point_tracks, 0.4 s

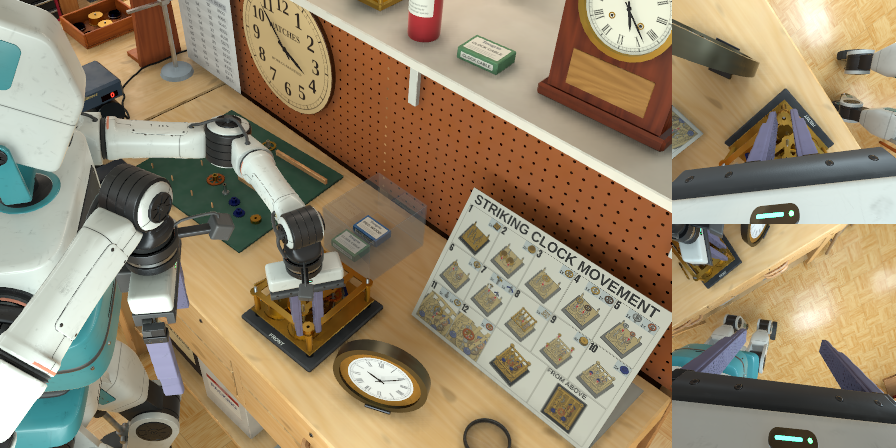R -212 155 969, 1 71 70, 10 70 -71, 128. L -52 190 1368, 1 71 70, -97 17 -16, 24. Base. Camera 1199, -1 -71 -70
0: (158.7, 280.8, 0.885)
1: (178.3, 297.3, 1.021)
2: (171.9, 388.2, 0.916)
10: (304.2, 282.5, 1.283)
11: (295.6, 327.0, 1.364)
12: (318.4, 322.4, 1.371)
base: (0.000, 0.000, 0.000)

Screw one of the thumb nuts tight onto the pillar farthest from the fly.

0: (158.8, 280.9, 0.885)
1: (178.4, 297.3, 1.021)
2: (172.0, 388.3, 0.916)
10: (304.3, 282.5, 1.283)
11: (298.3, 321.9, 1.372)
12: (315.8, 327.4, 1.363)
